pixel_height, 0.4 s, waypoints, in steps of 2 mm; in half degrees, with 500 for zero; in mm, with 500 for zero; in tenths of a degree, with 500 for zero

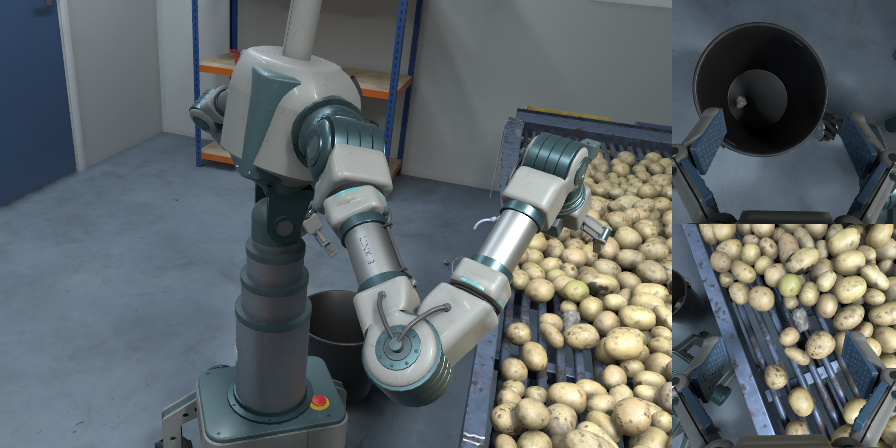R 396 404 857, 43 72 54, 78 1 -63, 96. L 44 855 1599, 58 82 -1, 26 -19 -95, 96. Base. Camera 1363, 3 43 90, 100 -7 0

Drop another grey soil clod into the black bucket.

R581280432492496506500
